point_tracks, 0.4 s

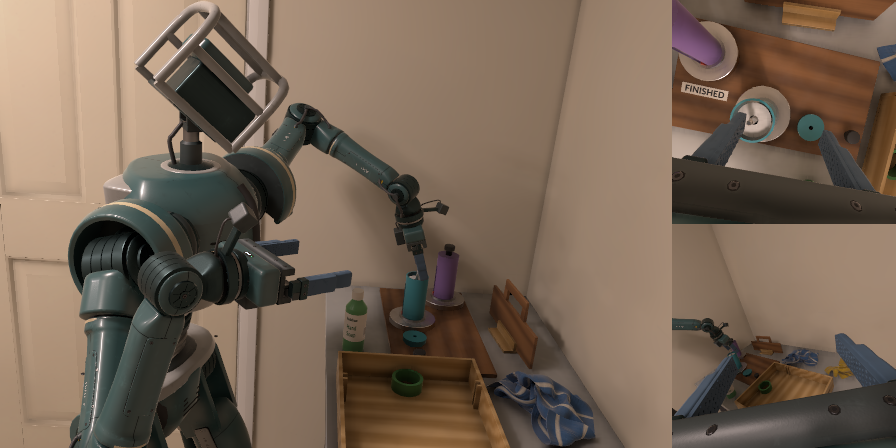R -28 52 902, 78 -8 62, 61 32 -73, 110. L 211 107 1654, 25 90 36, 1 37 -93, 82. Base. Camera 1619, 7 -94 -33
0: (236.5, 272.7, 0.828)
1: (287.4, 245.0, 0.949)
2: (343.6, 279.7, 0.854)
10: (410.2, 222.5, 1.611)
11: (422.8, 275.1, 1.606)
12: (417.6, 257.6, 1.701)
base: (0.000, 0.000, 0.000)

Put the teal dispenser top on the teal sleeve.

0: (236.6, 273.0, 0.827)
1: (287.5, 245.2, 0.949)
2: (343.7, 279.9, 0.854)
10: (408.4, 226.6, 1.566)
11: (429.4, 277.1, 1.577)
12: (411.6, 259.1, 1.666)
